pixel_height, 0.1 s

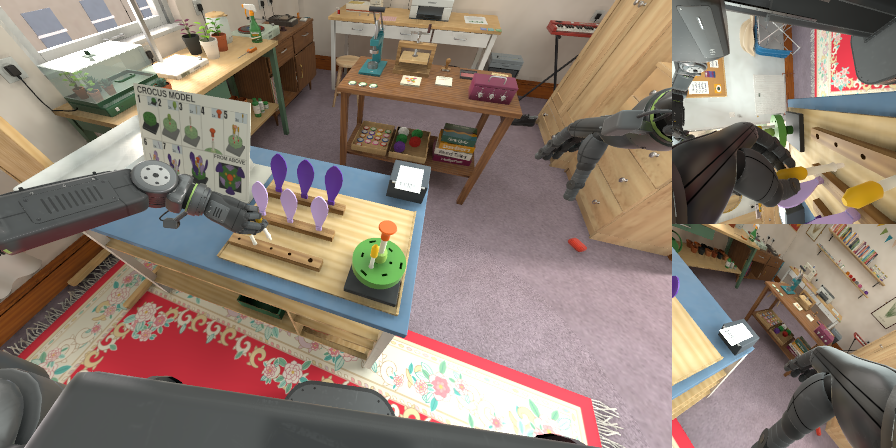R 357 257 308, 0 100 0, 12 0 99, 81, tips 13 -10 103, 18 89 104, 3 90 105, -11 90 102, -24 88 86. L -180 435 349, 47 71 52, -74 0 67, 10, tips 13 -28 104, 20 -50 105, 5 -51 105, -8 -34 52, -18 -33 47. Base. Head 7 52. Camera 588, 0 79 62, 100 0 0

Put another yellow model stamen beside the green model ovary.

R555172332 L263214189499488501490t500496499i500503499m500502499r500500501l500500500 B500500500
